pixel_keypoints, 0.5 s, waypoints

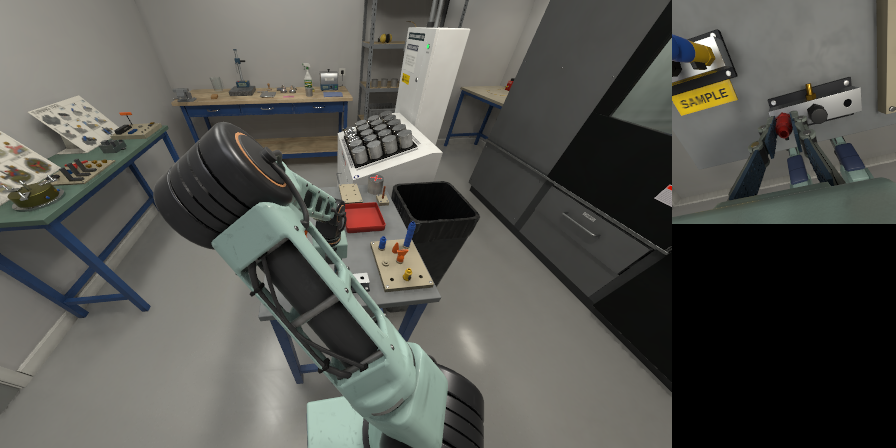R -18 175 746, 0 75 67, 99 -7 8, 24. Base. Camera 663, 0 -75 -67

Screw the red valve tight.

R493541499485578498502575500 B500500500
